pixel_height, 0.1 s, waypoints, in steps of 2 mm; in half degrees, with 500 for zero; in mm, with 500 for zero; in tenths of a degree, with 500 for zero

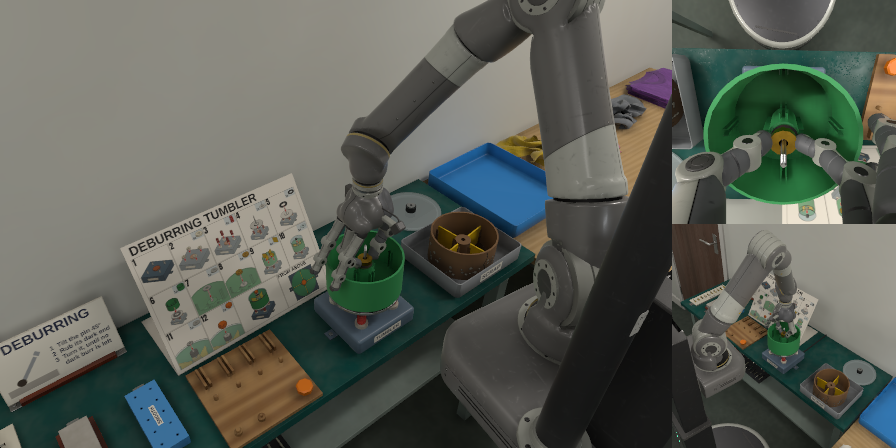R 57 817 879, 0 100 0, -81 0 -59, 23, tips 0 -25 175, 30 101 174, 0 22 177, -30 108 170. Base. Camera 1812, 0 64 77, 100 1 0

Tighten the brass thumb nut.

R364255498500550500485t500521492i500494502m500469486r500496503 B501500500
